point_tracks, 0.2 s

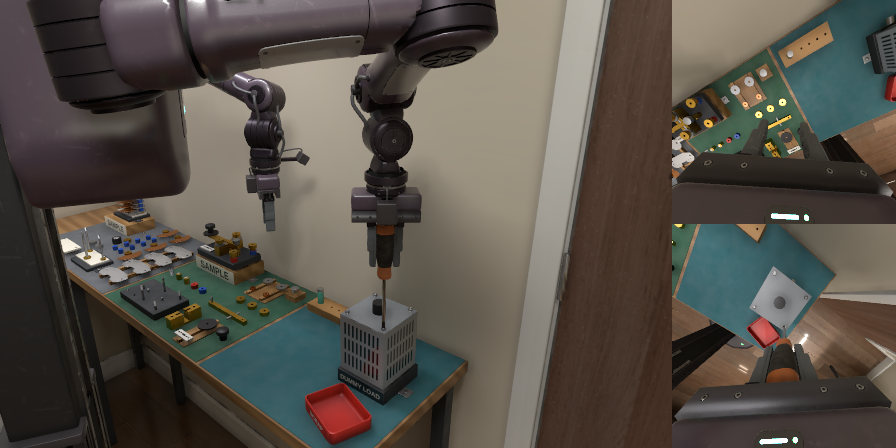R 82 59 833, 2 93 35, 100 0 -4, 29. L -156 -5 1141, 1 94 35, 24 34 -91, 44. Base. Camera 647, -1 -93 -36
0: (384.8, 189.9, 0.791)
1: (369.0, 257.4, 0.834)
2: (397.8, 257.5, 0.832)
10: (264.9, 170.9, 1.099)
11: (269.8, 225.7, 1.112)
12: (266.6, 216.4, 1.170)
base: (0.000, 0.000, 0.000)

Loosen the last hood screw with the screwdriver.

0: (384.4, 190.9, 0.791)
1: (377.5, 259.3, 0.830)
2: (388.3, 257.4, 0.837)
10: (265.0, 170.8, 1.099)
11: (269.9, 225.6, 1.112)
12: (266.7, 216.3, 1.170)
